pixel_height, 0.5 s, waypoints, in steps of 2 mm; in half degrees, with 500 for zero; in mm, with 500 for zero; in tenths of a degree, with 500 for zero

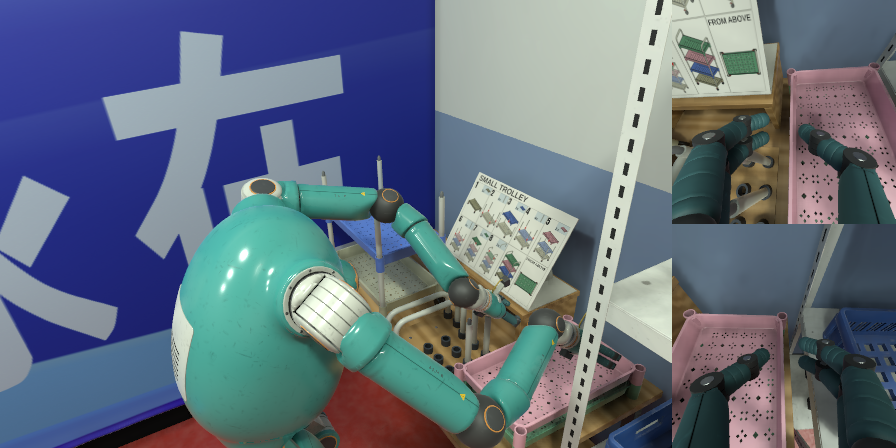R 550 877 854, 72 65 24, 41 -12 -90, 31, tips 0 -25 145, 12 24 147, -12 24 147. L 385 871 1020, 64 65 41, 41 16 -90, 32, tips 0 25 146, 12 -24 147, -12 -24 147. Base. Camera 1660, -5 48 88, 99 10 0

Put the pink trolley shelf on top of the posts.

R595378350501501501499t500502500i500499500m500499500 L506336351500500500501t500499500i500501500m500502500 B500500500
